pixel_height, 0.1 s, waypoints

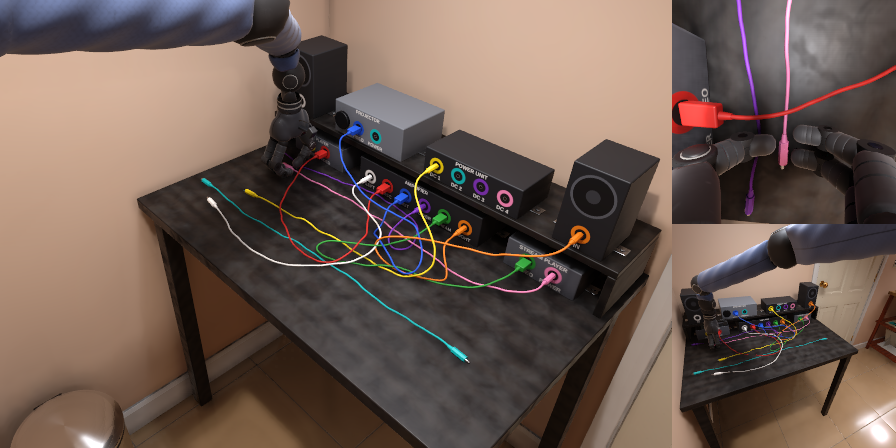R -111 772 1275, -2 100 5, -70 2 -71, 18, tips 0 -21 159, 15 19 159, -15 19 160. Base. Camera 775, 1 60 80, 100 -1 0

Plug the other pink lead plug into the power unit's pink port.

R290169001500500500493t500505500i500496501m500495500 B500500500
